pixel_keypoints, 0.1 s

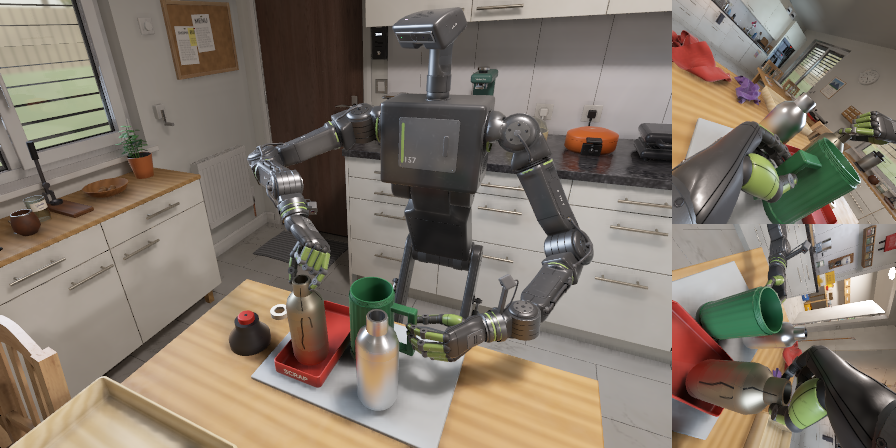R -70 124 835, -27 96 -7, 85 20 -49, 22, tips 15 21 124, 14 70 125, 6 45 63, -10 43 56, -22 42 51. L 168 216 832, -84 -7 53, 51 -41 76, 16, tips 15 -29 125, 21 -60 125, 4 -61 125, -13 -61 122, -27 -57 109. Base. Camera 703, -5 -89 -45

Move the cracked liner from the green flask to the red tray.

R482505501461583497471588505t500503499i501497500m500499501r500500500l501500501 L635668500579645494576654506t500496499i500502499l500500500
